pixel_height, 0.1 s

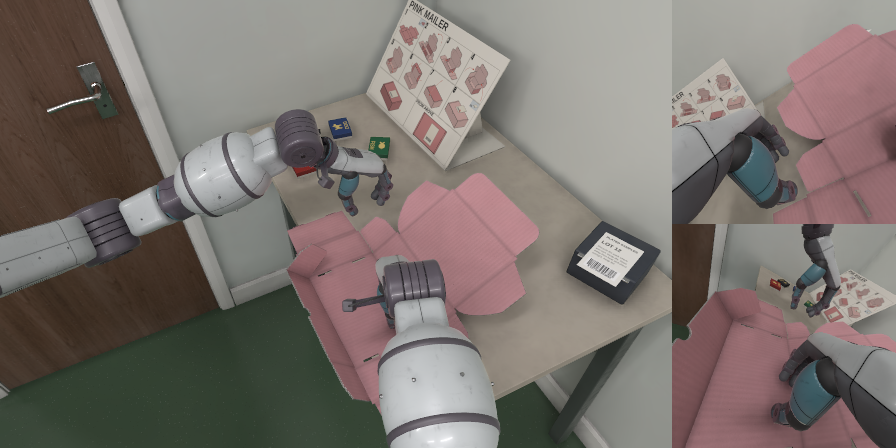R 47 841 564, 0 100 1, -1 -1 100, 39, tips 21 28 153, 30 88 154, 6 88 154. L 9 786 806, 4 100 2, -88 5 -48, 44, tips 21 -26 153, 30 -90 155, 6 -90 155. Base. Camera 864, -5 72 69, 100 7 0

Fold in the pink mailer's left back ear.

R390311007502500500503t503497502i500500500m500500500 L371210037499495502499t500500500i500500500m500500500 B500500500
